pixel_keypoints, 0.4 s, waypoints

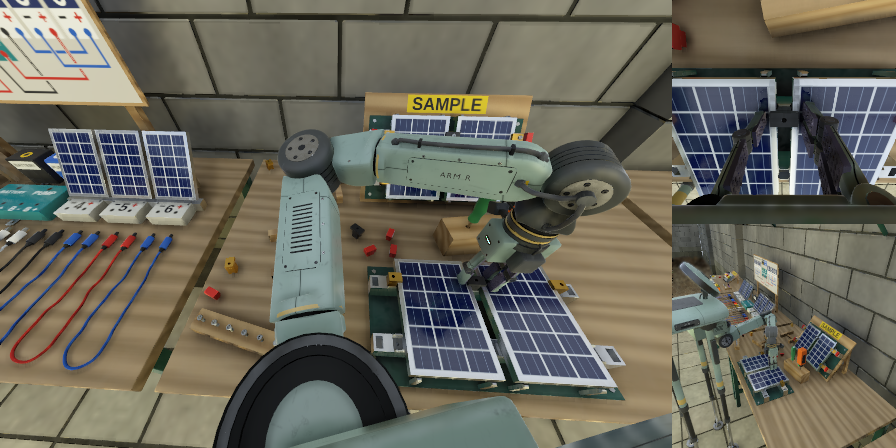R 289 107 453, 0 66 75, 100 4 -3, 46. Base. Head -11 49. Camera 1339, 0 -66 -75

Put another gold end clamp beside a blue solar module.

R676516486625570488655573490 B500500500
